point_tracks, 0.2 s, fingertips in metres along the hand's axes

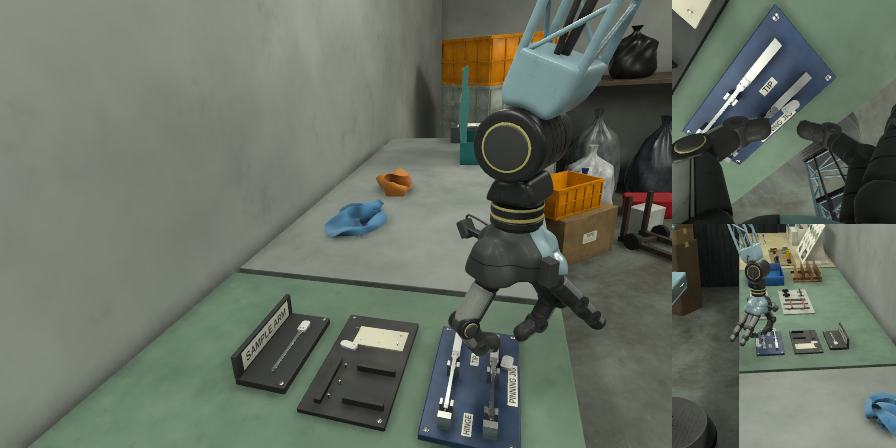R 232 161 603, 8 92 39, 93 -21 30, 28, tips 0 -27 158, 30 124 158, 0 25 160, -30 125 156. Camera 440, -8 -93 -36
0: (511.5, 263.0, 0.557)
1: (490.6, 346.1, 0.596)
2: (519.6, 335.9, 0.611)
3 thumb: (0.000, -0.027, 0.158)
4 index: (0.030, 0.124, 0.158)
5 middle: (0.000, 0.025, 0.160)
6 ring: (-0.030, 0.125, 0.156)

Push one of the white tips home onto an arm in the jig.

0: (516.7, 262.5, 0.558)
1: (498.0, 347.7, 0.592)
2: (519.5, 332.5, 0.617)
4 index: (0.030, 0.124, 0.157)
6 ring: (-0.030, 0.125, 0.157)
